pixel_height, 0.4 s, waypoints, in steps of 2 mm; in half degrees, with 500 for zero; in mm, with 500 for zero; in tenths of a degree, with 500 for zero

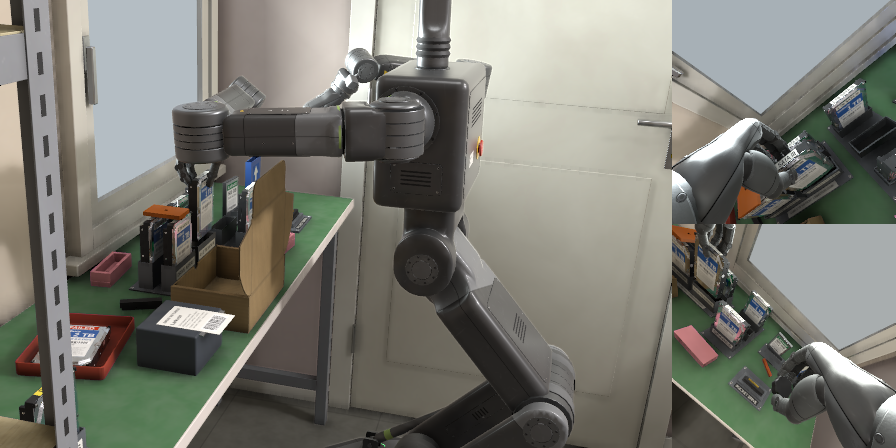R -28 461 1941, 0 100 0, -100 0 6, 26, tips 15 28 124, 21 68 125, 4 69 125, -13 64 122, -27 66 110. L -272 493 1650, 0 100 0, 96 0 -29, 18, tips 17 -29 124, 21 -62 126, 5 -61 125, -13 -60 122, -27 -58 109. Base. Camera 1452, 2 33 94, 100 -5 0

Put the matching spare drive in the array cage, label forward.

R315140496500500500485t502519494i500489497m500495499r500500500l500500500 L199181477499503499485t498470488i499518494m500508497r501504499l500500500 B500500500
